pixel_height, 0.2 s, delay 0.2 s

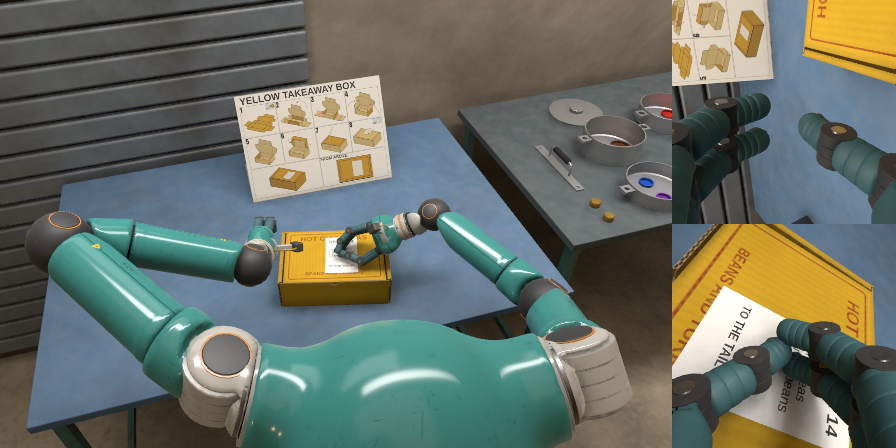R -11 927 910, -87 50 3, -26 -50 82, 0, tips 0 -4 144, 12 4 146, -12 5 147. L -170 822 852, -1 54 84, 1 84 -54, 16, tips 0 17 146, 12 -16 147, -12 -16 146. Base. Camera 1029, -2 68 74, 100 3 0

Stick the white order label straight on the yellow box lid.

R342252112499500499500t500500500i500499500m500497499 L267236207500500500501t500500499i500500500m500500500 B500500500
